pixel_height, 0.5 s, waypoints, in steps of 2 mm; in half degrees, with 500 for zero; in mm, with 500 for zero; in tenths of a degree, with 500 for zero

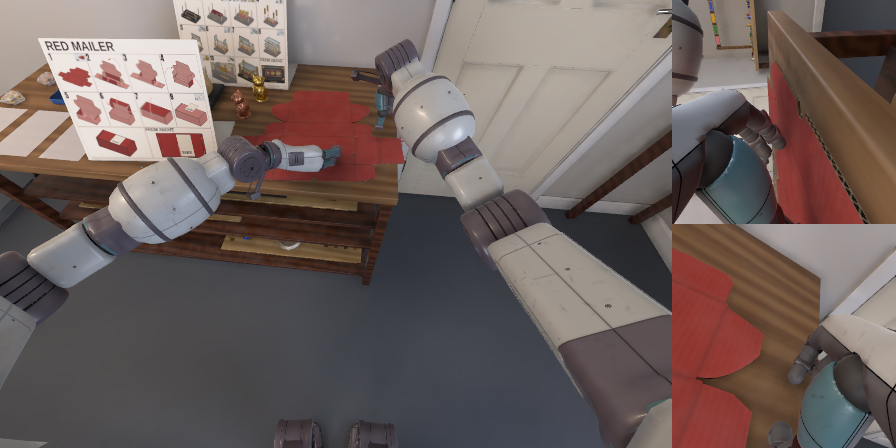R 151 546 758, -1 100 -5, 26 5 96, 30, tips 24 23 134, 24 92 135, 9 54 93. L -64 543 598, 15 53 84, -99 7 13, 96, tips 20 0 154, 30 -117 155, 6 -116 154. Base. Camera 1343, 0 84 54, 100 0 0

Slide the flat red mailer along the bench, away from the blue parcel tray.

R381120399500500500501t500500500i500501500m500500500 L314156394500500500484t501496500i500503500m500502500 B500500500
